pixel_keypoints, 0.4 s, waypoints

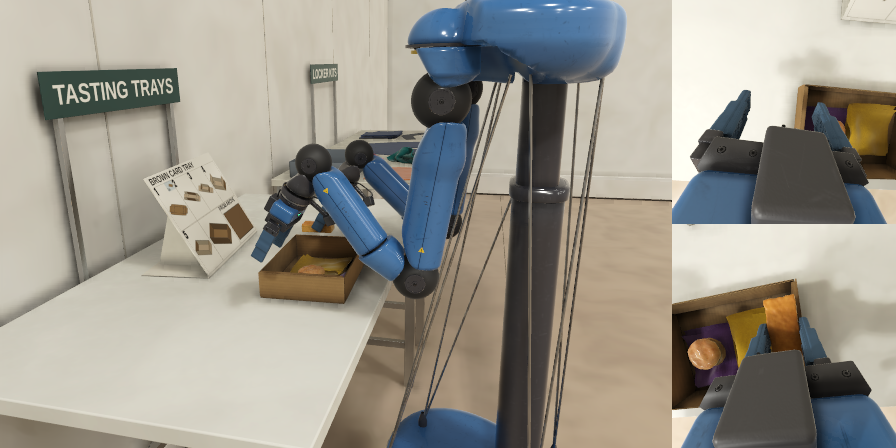R -44 -1 1501, -47 81 36, 22 -28 93, 43. L -148 51 1203, -46 80 40, 30 -28 91, 90. Base. Camera 531, -2 -96 -28

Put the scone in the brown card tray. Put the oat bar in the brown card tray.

R508470469483530472489520468 L455467500 B500500500
